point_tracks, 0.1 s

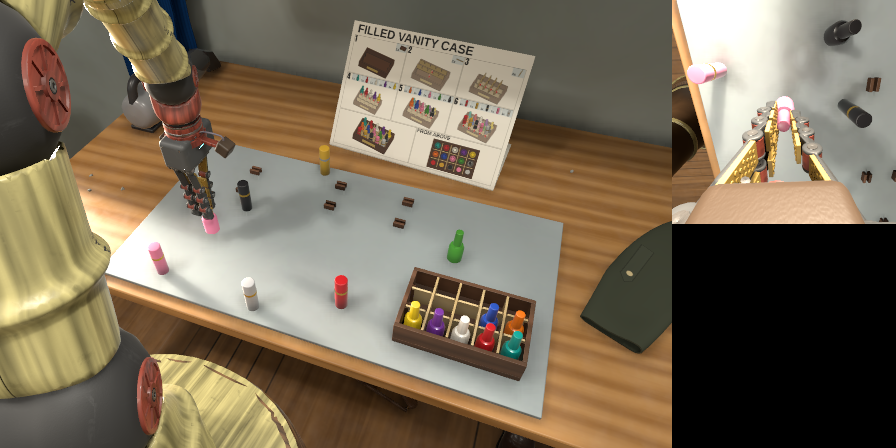R -257 -38 1021, 1 69 73, 36 -68 64, 14. Base. Camera 820, -1 -69 -72
0: (190.9, 155.4, 0.933)
1: (199.4, 209.2, 1.010)
2: (208.6, 197.7, 1.031)
base: (0.000, 0.000, 0.000)

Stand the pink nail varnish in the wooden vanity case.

0: (198.5, 139.2, 0.895)
1: (208.7, 194.1, 0.975)
2: (214.2, 187.3, 0.988)
